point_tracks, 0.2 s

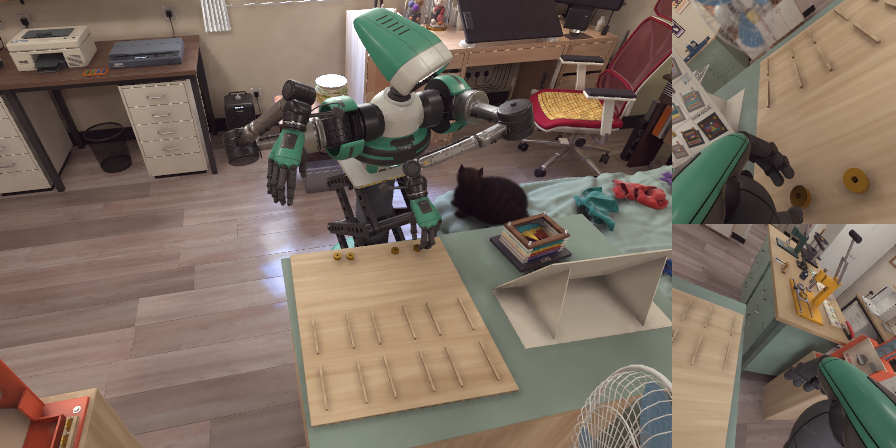R -101 -93 1039, 0 75 66, -27 64 -72, 96, tips 15 -12 123, 21 106 124, 4 106 125, -13 107 122, -28 104 102. L 252 52 1273, 1 76 66, -42 -59 69, 29, tips 15 -25 124, 24 -69 125, 6 -69 126, -10 -40 66, -21 -39 60. Base. Camera 925, 0 -75 -66
0: (291.1, 143.2, 0.960)
1: (302.2, 172.7, 1.081)
2: (286.3, 199.5, 0.997)
3: (0.015, -0.012, 0.123)
4: (0.021, 0.106, 0.124)
5: (0.004, 0.106, 0.125)
6: (-0.013, 0.107, 0.122)
7: (-0.028, 0.104, 0.102)
10: (423.0, 209.3, 1.194)
11: (413.5, 235.0, 1.289)
12: (422.4, 245.0, 1.256)
13: (0.015, -0.025, 0.124)
14: (0.024, -0.069, 0.125)
15: (0.006, -0.069, 0.126)
16: (-0.010, -0.040, 0.066)
17: (-0.021, -0.039, 0.060)
base: (0.000, 0.000, 0.000)

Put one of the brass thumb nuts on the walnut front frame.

10: (422.8, 210.8, 1.197)
11: (413.2, 236.3, 1.293)
12: (422.2, 246.3, 1.259)
